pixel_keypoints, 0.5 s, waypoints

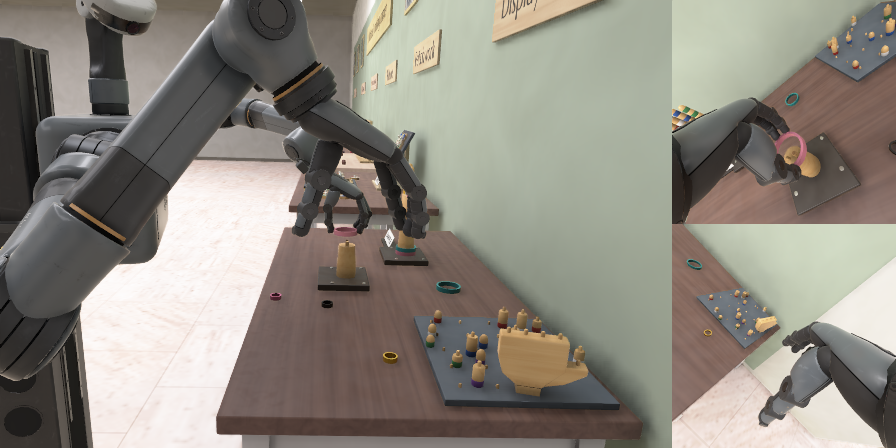R 21 -1 534, -3 97 23, 97 -3 25, 96, tips 17 -13 122, 29 106 123, 6 107 125, -18 107 121. L 24 7 1163, 0 97 23, -100 0 -3, 51, tips 17 -11 123, 26 -79 124, 6 -79 125, -15 -73 121. Base. Camera 1156, 3 -97 -23

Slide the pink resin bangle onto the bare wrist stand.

R523330499 L511434512498507512522507512t501490499i499506499m500503499r500500500 B500500500
